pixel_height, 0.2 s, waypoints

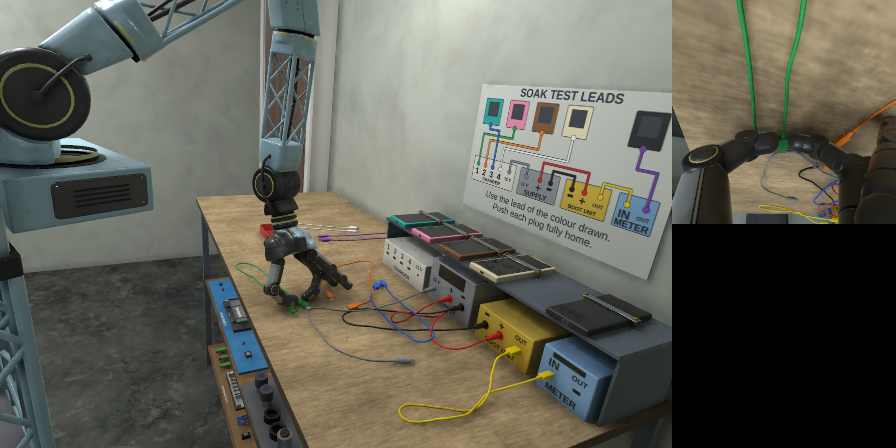R -49 484 862, 25 94 -23, 78 -6 62, 10, tips 0 -18 157, 30 122 160, 0 15 160, -30 119 162. Base. Camera 489, 2 32 95, 100 -7 0

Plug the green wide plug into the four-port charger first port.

R300301005500500500490t500502500i500494505m500495498r500495504 B500500500
